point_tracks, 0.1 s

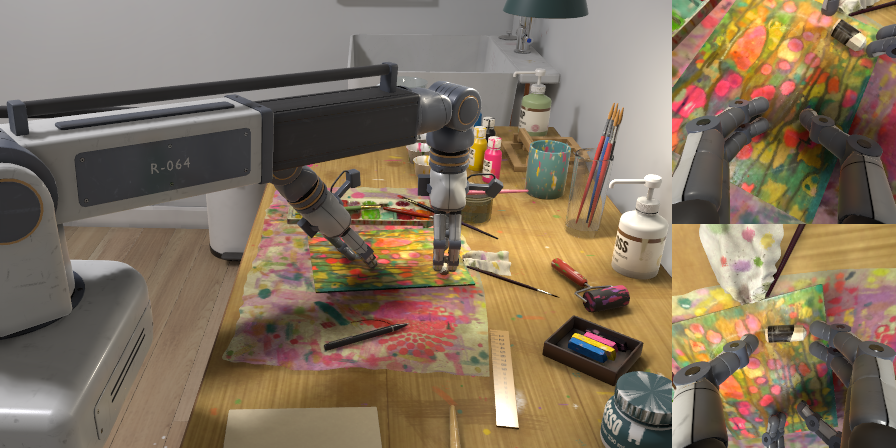R 176 45 1138, 2 90 44, -9 44 -89, 50, tips 0 -34 145, 12 33 147, -12 33 146. L 41 49 1149, 53 59 61, 50 37 -78, 30, tips 0 24 146, 12 -23 147, -12 -23 147. Camera 570, 0 -90 -43
0: (446.8, 182.7, 1.086)
1: (442.4, 241.1, 1.170)
2: (444.2, 261.6, 1.107)
3: (0.000, -0.034, 0.145)
4: (0.012, 0.033, 0.147)
5: (-0.012, 0.033, 0.146)
10: (320.8, 209.2, 1.076)
11: (368.5, 259.3, 1.130)
12: (352.3, 247.1, 1.169)
13: (0.000, 0.024, 0.146)
14: (0.012, -0.023, 0.147)
15: (-0.012, -0.023, 0.147)

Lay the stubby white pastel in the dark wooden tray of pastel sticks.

0: (446.3, 188.7, 1.089)
1: (441.9, 246.5, 1.173)
2: (443.7, 267.3, 1.111)
4: (0.012, 0.032, 0.146)
5: (-0.012, 0.033, 0.147)
10: (320.9, 209.4, 1.076)
11: (368.7, 259.6, 1.130)
12: (352.3, 247.4, 1.169)
13: (0.000, 0.025, 0.146)
15: (-0.012, -0.023, 0.146)
